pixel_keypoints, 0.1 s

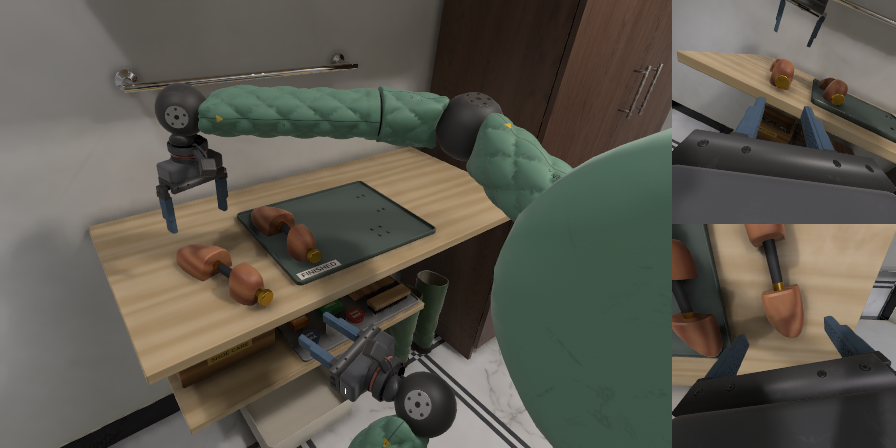R -272 -18 813, -4 85 52, -63 38 -68, 106. L -31 183 703, -76 -37 53, 64 -49 59, 51. Base. Camera 546, 4 -85 -52

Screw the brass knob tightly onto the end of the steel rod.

R352386489387457490332491489 L538716500 B500500500
